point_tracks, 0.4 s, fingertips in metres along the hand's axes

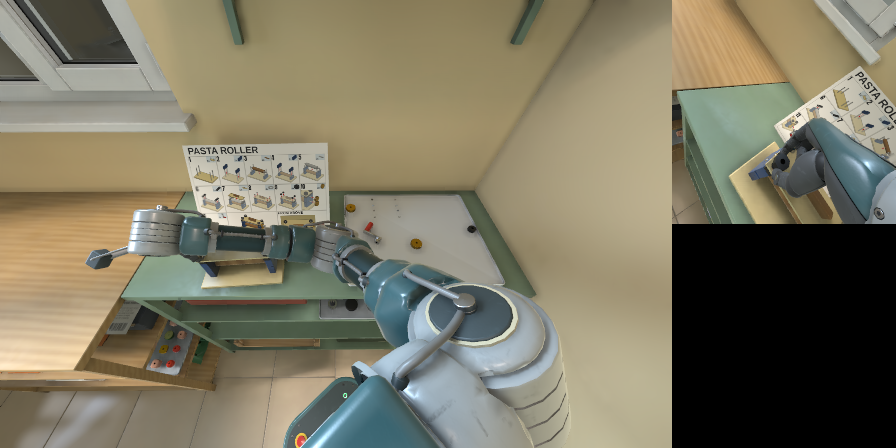R -359 74 576, 0 63 78, -50 -67 55, 10, tips 15 30 124, 15 65 125, 7 45 63, -10 43 56, -22 42 51. Base. Head -39 50. Camera 618, 0 -64 -77
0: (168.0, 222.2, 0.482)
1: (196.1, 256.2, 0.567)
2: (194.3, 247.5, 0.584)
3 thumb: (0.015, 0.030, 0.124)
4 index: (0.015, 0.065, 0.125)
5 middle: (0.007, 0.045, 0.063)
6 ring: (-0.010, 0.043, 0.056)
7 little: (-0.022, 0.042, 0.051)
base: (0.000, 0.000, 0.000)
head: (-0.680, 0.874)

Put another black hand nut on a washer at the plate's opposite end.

0: (169.2, 222.6, 0.485)
1: (201.2, 254.6, 0.573)
2: (191.8, 249.5, 0.583)
3 thumb: (0.015, 0.026, 0.124)
4 index: (0.015, 0.067, 0.125)
7 little: (-0.021, 0.042, 0.051)
